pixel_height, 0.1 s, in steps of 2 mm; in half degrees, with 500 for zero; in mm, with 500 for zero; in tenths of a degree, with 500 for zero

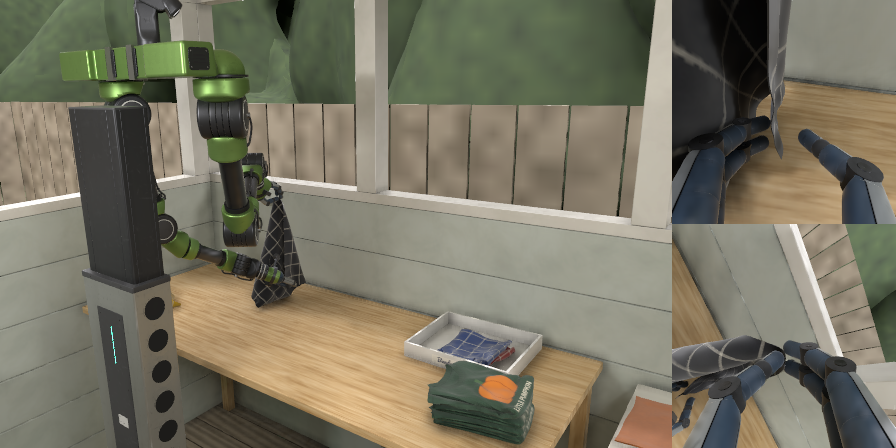R -237 420 2096, 42 42 80, 51 -84 17, 0, tips 0 -9 147, 12 8 148, -12 6 149. L -203 763 2069, 48 53 70, 83 0 -56, 30, tips 0 24 145, 12 -23 147, -12 -23 146. Base. Camera 1659, -1 25 97, 100 2 0

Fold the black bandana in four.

R276195620t500514494i500489495m500488495 L288282447500500500501t500500500i500499500m500500500 B500500500
